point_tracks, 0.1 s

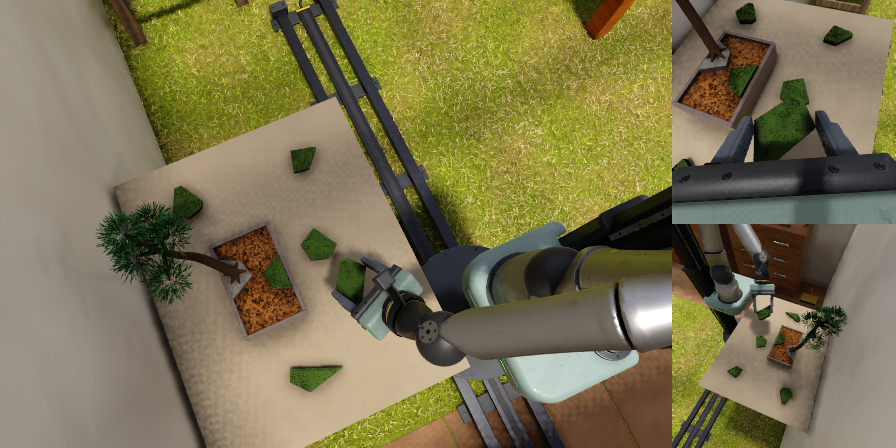R 31 99 912, -54 -29 79, 66 -73 19, 69. Base. Camera 1041, 0 -26 -97
0: (395.8, 307.3, 0.817)
1: (336.0, 297.9, 0.903)
2: (368.9, 260.3, 0.920)
base: (0.000, 0.000, 0.000)

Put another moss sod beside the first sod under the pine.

0: (389.2, 288.1, 0.819)
1: (328.7, 296.2, 0.898)
2: (348.7, 252.6, 0.918)
